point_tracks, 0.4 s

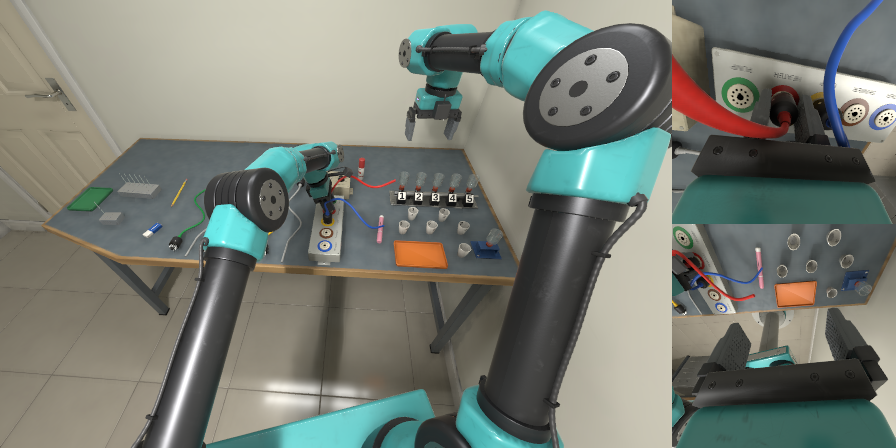R 242 -237 700, 0 69 72, 100 -3 3, 94. L -23 -70 936, 33 67 66, -5 71 -70, 31. Camera 1502, 0 -69 -72
0: (441.2, 82.7, 0.613)
1: (406.2, 132.2, 0.699)
2: (449.6, 131.4, 0.702)
10: (315.1, 175.8, 0.857)
11: (327.8, 207.9, 0.919)
12: (328.8, 198.2, 0.954)

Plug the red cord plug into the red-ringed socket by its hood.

0: (441.3, 82.7, 0.613)
1: (406.3, 132.3, 0.699)
2: (449.7, 131.5, 0.702)
10: (315.1, 176.4, 0.856)
11: (327.8, 209.1, 0.916)
12: (328.8, 197.2, 0.959)
